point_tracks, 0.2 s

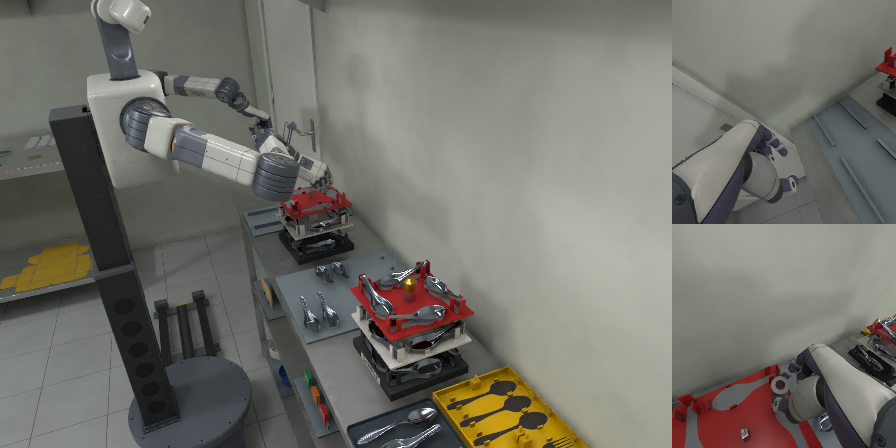R -42 -124 1539, 25 55 80, 91 14 -38, 11, tips 15 29 124, 15 66 125, 6 44 64, -10 43 57, -21 41 52. L -283 -330 1868, 5 88 47, -91 24 -35, 19, tips 15 -23 124, 15 -70 126, 6 -43 73, -10 -40 66, -21 -39 59. Base. Camera 847, -5 -89 -46
0: (310.8, 159.3, 1.443)
1: (317.3, 183.4, 1.545)
2: (326.1, 184.5, 1.533)
3: (0.015, 0.029, 0.124)
4: (0.015, 0.066, 0.125)
5: (0.006, 0.044, 0.064)
6: (-0.010, 0.043, 0.057)
7: (-0.021, 0.041, 0.052)
10: (257.9, 106.6, 1.812)
11: (256.9, 138.4, 1.861)
12: (266.6, 136.7, 1.875)
13: (0.015, -0.023, 0.124)
14: (0.015, -0.070, 0.126)
15: (0.006, -0.043, 0.073)
16: (-0.010, -0.040, 0.066)
17: (-0.021, -0.039, 0.059)
base: (0.000, 0.000, 0.000)

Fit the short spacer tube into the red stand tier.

0: (303.0, 150.2, 1.468)
1: (308.3, 174.6, 1.570)
2: (314.2, 174.9, 1.565)
3: (0.015, 0.037, 0.123)
4: (0.016, 0.061, 0.124)
5: (0.006, 0.045, 0.064)
10: (257.9, 106.5, 1.812)
11: (257.0, 138.4, 1.861)
12: (266.6, 136.6, 1.875)
15: (0.006, -0.044, 0.073)
